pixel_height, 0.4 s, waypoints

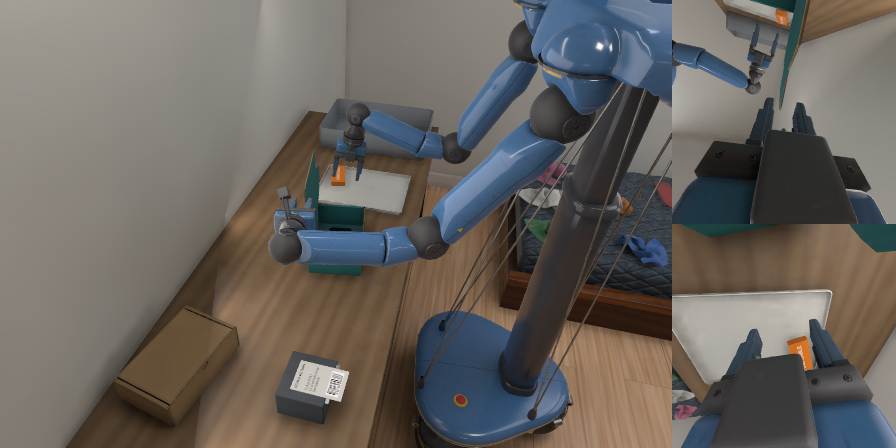R 40 889 1382, -15 99 1, -99 -15 7, 69. L -84 734 996, 10 21 97, -100 3 9, 29. Base. Camera 1004, 0 63 78, 100 -1 0

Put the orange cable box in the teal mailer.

R337163066500491482493 L301203270500500500499 B500500500
